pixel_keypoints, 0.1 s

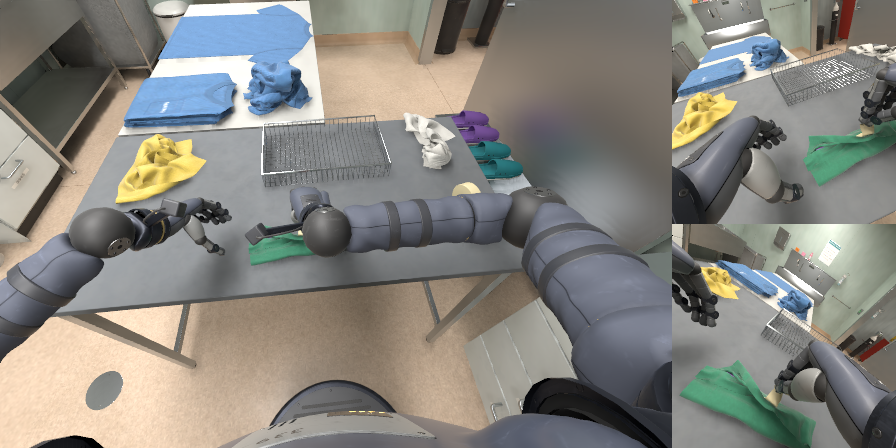R -82 -7 626, -18 39 90, -19 -92 35, 0, tips 13 42 125, 19 49 125, 3 49 127, -12 47 122, -27 49 109. L -245 19 609, 43 49 75, 10 80 -58, 70, tips 15 -4 124, 21 -89 125, 4 -90 125, -12 -90 122, -27 -92 108. Base. Head -6 54. Camera 1437, 0 -58 -81

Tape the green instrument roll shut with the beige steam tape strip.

R467463490463503497461491495t505525491i500487495m501493496r500501500l500500500 L338466500383537503389489497t500500500i500500500m500500500r500500500l500500500 B500500500 E499500
